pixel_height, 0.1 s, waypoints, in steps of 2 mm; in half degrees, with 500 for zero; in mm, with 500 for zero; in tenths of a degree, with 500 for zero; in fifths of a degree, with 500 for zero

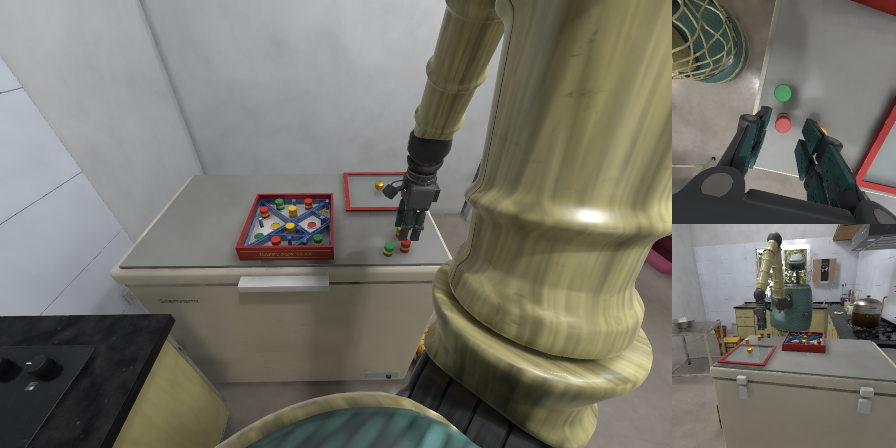R 188 439 509, -2 100 0, 1 0 100, 42. Base. Head -43 40. Camera 1386, 0 64 77, 100 0 0

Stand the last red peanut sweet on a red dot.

R408229469500501499500 B500500500 E501500
